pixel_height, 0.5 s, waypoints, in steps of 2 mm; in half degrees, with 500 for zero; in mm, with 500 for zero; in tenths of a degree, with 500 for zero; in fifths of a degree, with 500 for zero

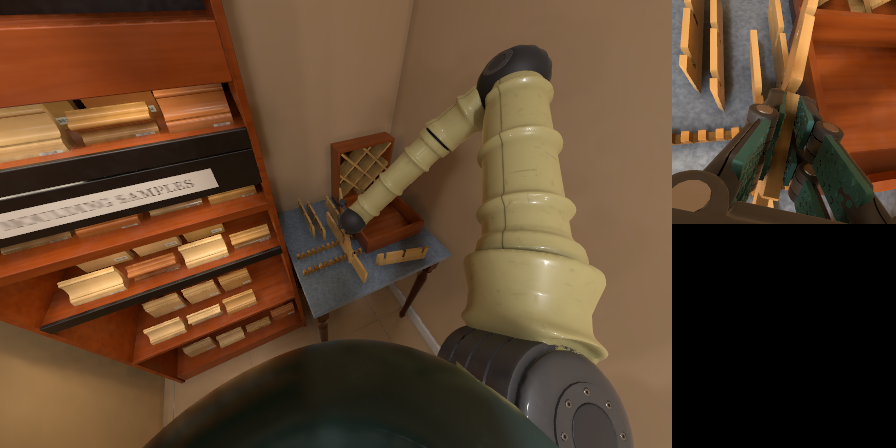R 40 683 662, -6 73 68, 100 0 9, 10. Base. Head -25 46. Camera 1688, 0 72 69, 100 0 0

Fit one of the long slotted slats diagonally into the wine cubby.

R376199502502543500491 B500500500
